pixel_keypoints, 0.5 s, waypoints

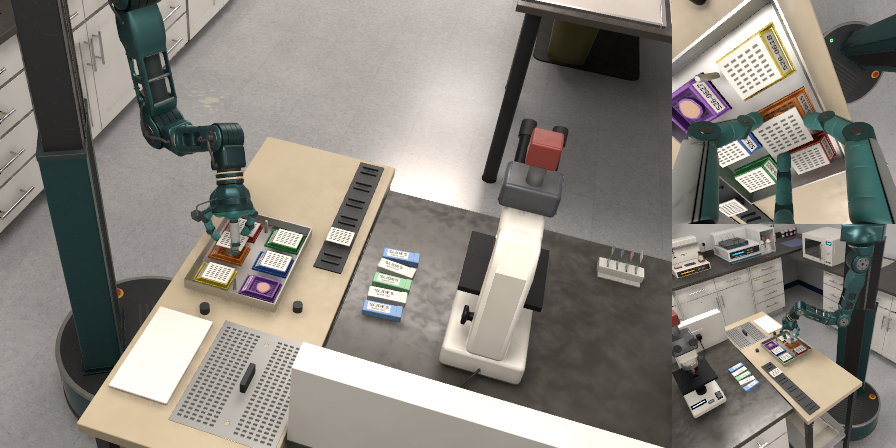R -239 34 1724, -8 75 66, -24 -66 71, 56, tips 0 -37 152, 30 17 152, -32 18 152. Base. Camera 2136, 8 -74 -66

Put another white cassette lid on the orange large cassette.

R394463501397536504393509498t500502499i498498499m503497499 B500500500
